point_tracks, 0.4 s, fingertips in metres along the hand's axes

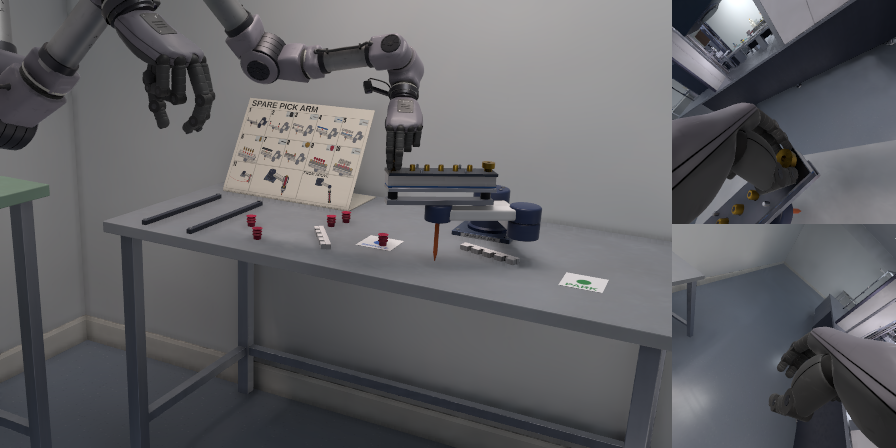R -203 -134 986, -3 96 28, 89 15 -44, 32, tips 15 23 124, 23 71 125, 5 71 125, -11 40 66, -27 37 59. L 124 -134 1653, -4 96 28, 6 -28 96, 24, tips 14 -27 124, 22 -65 125, 5 -67 125, -12 -42 56, -28 -40 51. Base. Camera 564, 3 -96 -28
0: (174.1, 22.7, 0.952)
1: (161.1, 117.0, 0.998)
2: (193.6, 120.8, 0.975)
3 thumb: (0.015, 0.023, 0.124)
4 index: (0.023, 0.071, 0.125)
5 middle: (0.005, 0.071, 0.125)
6 ring: (-0.011, 0.040, 0.066)
7 little: (-0.027, 0.037, 0.059)
10: (395.8, 105.2, 1.619)
11: (392.4, 158.9, 1.674)
12: (392.5, 163.0, 1.632)
13 thumb: (0.014, -0.027, 0.124)
14 index: (0.022, -0.065, 0.125)
15 middle: (0.005, -0.067, 0.125)
16 ring: (-0.012, -0.042, 0.056)
17 little: (-0.028, -0.040, 0.051)
base: (0.000, 0.000, 0.000)

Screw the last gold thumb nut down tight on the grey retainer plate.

0: (173.8, 22.9, 0.953)
1: (160.8, 117.1, 0.998)
2: (193.2, 121.0, 0.975)
4 index: (0.023, 0.070, 0.125)
6 ring: (-0.012, 0.040, 0.065)
7 little: (-0.027, 0.038, 0.059)
10: (395.9, 105.7, 1.618)
11: (383.9, 159.3, 1.670)
12: (401.5, 163.6, 1.634)
13 thumb: (0.015, -0.024, 0.124)
14 index: (0.022, -0.070, 0.125)
15 middle: (0.005, -0.070, 0.125)
16 ring: (-0.012, -0.041, 0.058)
17 little: (-0.027, -0.039, 0.052)
